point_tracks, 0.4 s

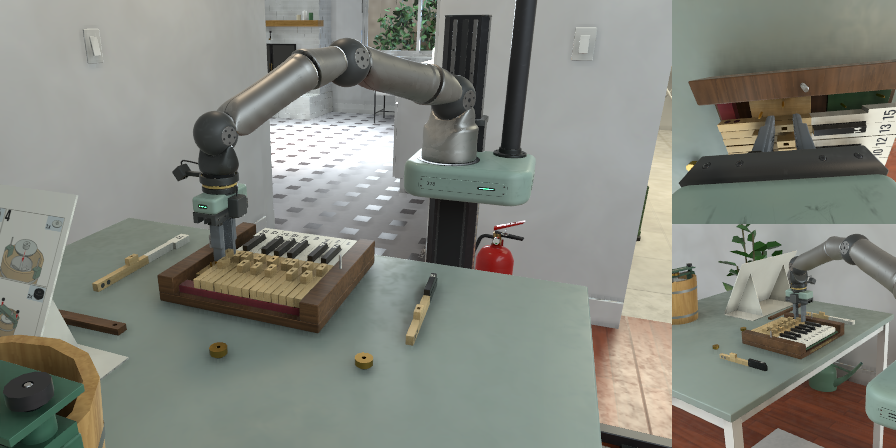R -209 52 1025, 0 94 34, 37 -32 87, 25. Base. Camera 464, 0 -94 -34
0: (219.3, 189.5, 0.984)
1: (217.3, 255.3, 1.006)
2: (230.4, 246.5, 1.045)
base: (0.000, 0.000, 0.000)

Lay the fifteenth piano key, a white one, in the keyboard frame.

0: (219.3, 189.2, 0.984)
1: (215.3, 256.3, 1.000)
2: (232.2, 245.0, 1.051)
